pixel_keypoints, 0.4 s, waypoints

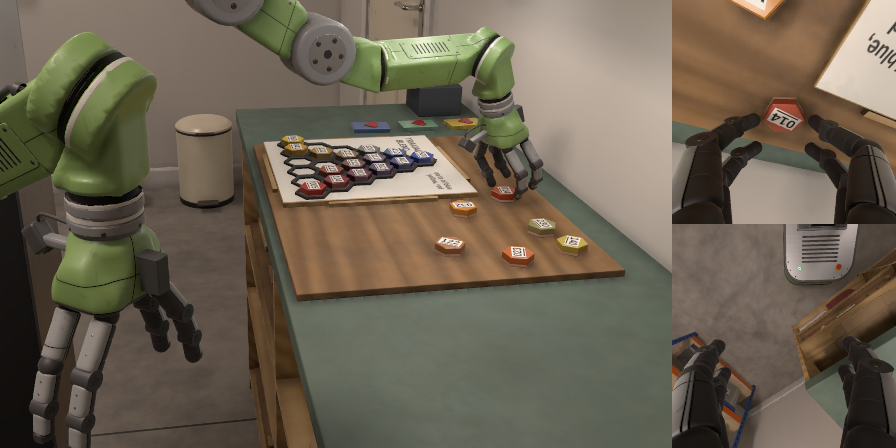R -182 138 692, -2 92 40, 45 -35 82, 126, tips 18 -74 147, 18 74 147, -18 74 147, -18 -74 147. L 320 -78 1465, 28 80 54, -52 -35 78, 53, tips 18 34 147, 18 -34 146, -18 -34 147, -18 34 147. Base. Camera 554, 2 -92 -40

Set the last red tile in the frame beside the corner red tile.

R276551500227809500341677500 L662357502662433500685448505t500495500i500505500m500505500r500495500 B500500500
